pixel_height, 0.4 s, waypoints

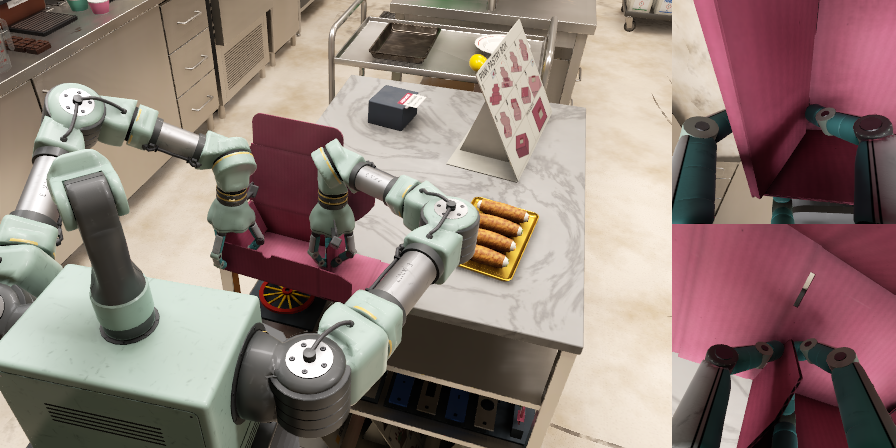R -12 853 942, -4 100 -7, -91 0 43, 0, tips 0 -8 142, 6 6 143, -5 5 143. L -223 838 945, -11 99 -2, 99 11 13, 44, tips 0 32 146, 25 -16 144, -24 -17 145. Base. Camera 867, 0 62 78, 100 0 0

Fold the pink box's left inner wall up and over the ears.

R330266000499500500501t500506498i491492494m508493495 L227256024503494493456t500480493i477516489m522515489 B500500500
